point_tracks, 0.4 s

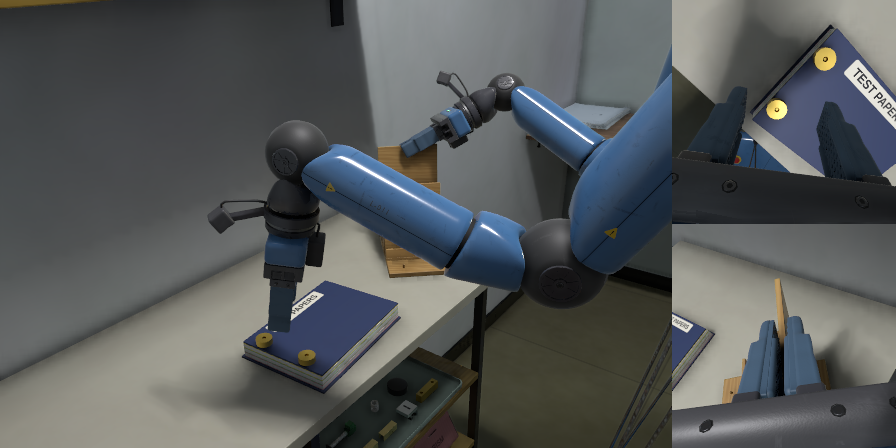R 148 -155 1156, -86 49 12, -2 -27 96, 9. L -73 112 765, -12 88 46, 4 -46 89, 60. Base. Camera 1336, -5 -91 -41
0: (459.0, 117.6, 1.141)
1: (408.2, 148.6, 1.142)
2: (406.1, 146.6, 1.169)
10: (289.0, 228.3, 0.710)
11: (285.3, 288.9, 0.801)
12: (277.9, 323.6, 0.730)
base: (0.000, 0.000, 0.000)

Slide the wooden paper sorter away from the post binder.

0: (442.0, 113.3, 1.184)
1: (399.4, 146.6, 1.161)
2: (395.4, 145.6, 1.180)
10: (289.0, 228.4, 0.710)
11: (285.2, 289.0, 0.801)
12: (277.9, 323.7, 0.730)
